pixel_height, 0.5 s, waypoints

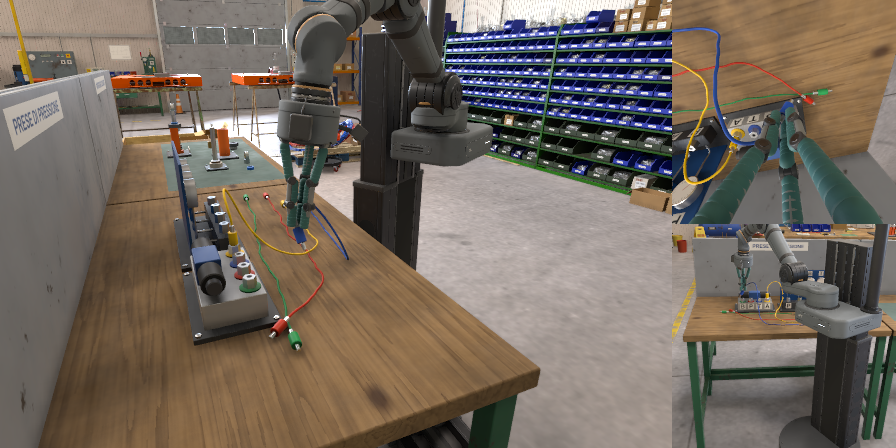R -67 261 690, -13 99 -9, 79 4 -61, 10. Base. Camera 432, 0 36 93, 100 1 0

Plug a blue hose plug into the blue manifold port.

R255211173529485530496 B500500500
